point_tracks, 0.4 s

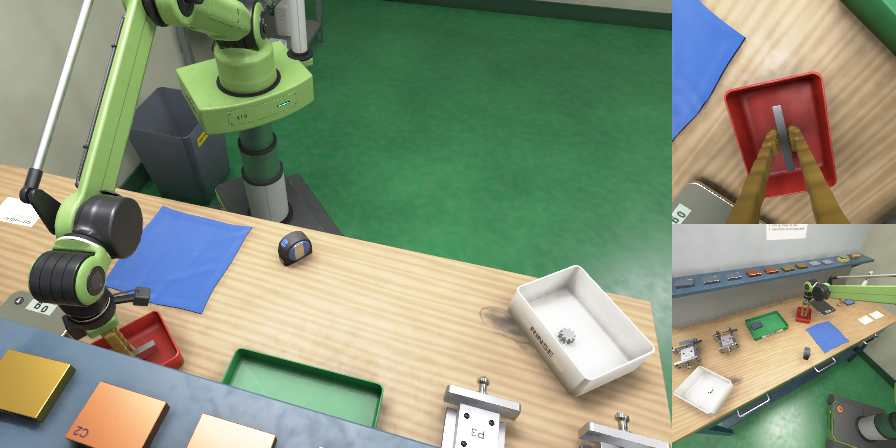R -384 246 867, 1 66 75, 57 61 -54, 11. Camera 837, -2 -66 -75
0: (103.8, 323.4, 0.776)
1: (126.0, 349.0, 0.875)
2: (131.5, 361.7, 0.858)

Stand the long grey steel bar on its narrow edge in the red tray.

0: (105.1, 324.8, 0.780)
1: (125.6, 346.7, 0.884)
2: (134.1, 366.4, 0.857)
